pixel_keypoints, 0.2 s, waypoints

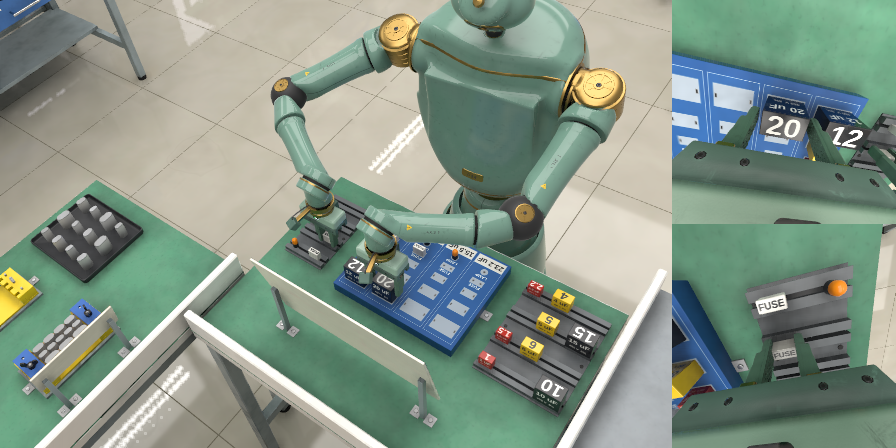R -20 37 1680, 13 63 77, -78 -41 47, 29. L 113 136 1519, 12 63 77, -78 -42 47, 67. Base. Camera 1333, -12 -63 -76

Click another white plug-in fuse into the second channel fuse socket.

R485468492495517496488512488 L544531488 B500500500
